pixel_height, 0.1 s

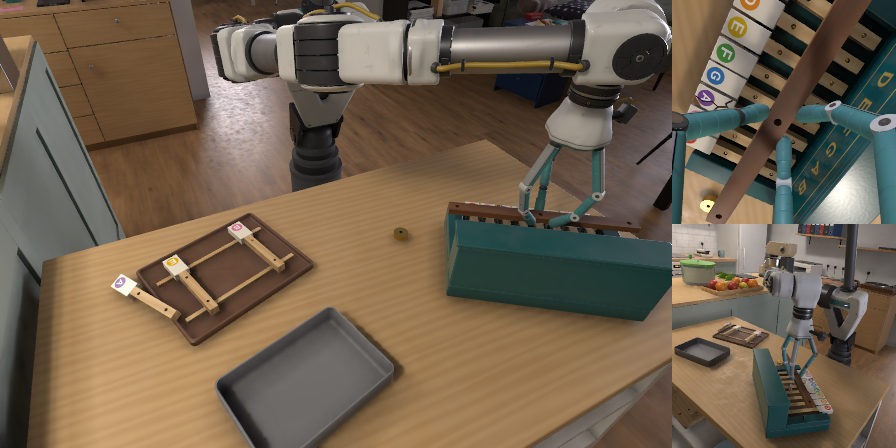R 341 436 531, 0 100 0, -18 0 -98, 27, tips 0 -21 199, 15 10 199, -17 10 199. Base. Camera 536, 0 65 76, 100 0 0

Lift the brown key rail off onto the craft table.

R517192102500500500485t500506499i499496499m501497499 B500500500
